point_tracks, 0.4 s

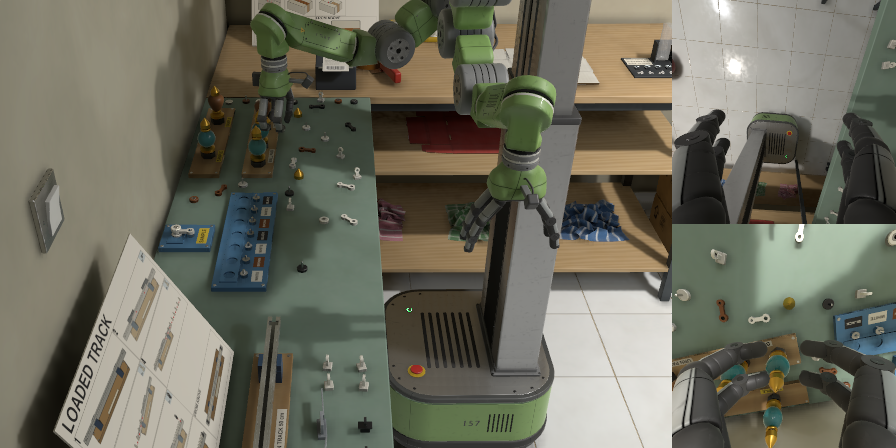R -139 -231 1945, 1 83 55, -20 54 -82, 32, tips 18 -24 131, 18 24 131, -18 24 130, -18 -24 130. L 300 23 1414, 0 83 56, -100 4 -5, 126, tips 18 74 147, 18 -74 147, -18 -74 147, -18 74 147. Base. Camera 1016, -1 -83 -56
0: (274.1, 78.9, 1.878)
1: (279.3, 121.1, 1.966)
2: (273.7, 130.7, 1.923)
3: (0.018, -0.024, 0.131)
4: (0.018, 0.024, 0.131)
5: (-0.018, 0.024, 0.130)
6: (-0.018, -0.024, 0.130)
10: (516.7, 176.7, 1.347)
11: (466.7, 238.3, 1.410)
12: (550.0, 234.9, 1.417)
13: (0.018, 0.074, 0.147)
14: (0.018, -0.074, 0.147)
15: (-0.018, -0.074, 0.147)
16: (-0.018, 0.074, 0.147)
base: (0.000, 0.000, 0.000)

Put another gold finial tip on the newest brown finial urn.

0: (281.4, 84.5, 1.868)
1: (280.3, 126.8, 1.954)
2: (287.3, 136.1, 1.914)
3: (0.018, -0.023, 0.130)
4: (0.018, 0.024, 0.130)
10: (516.7, 176.7, 1.347)
11: (466.7, 238.2, 1.410)
12: (550.0, 234.8, 1.417)
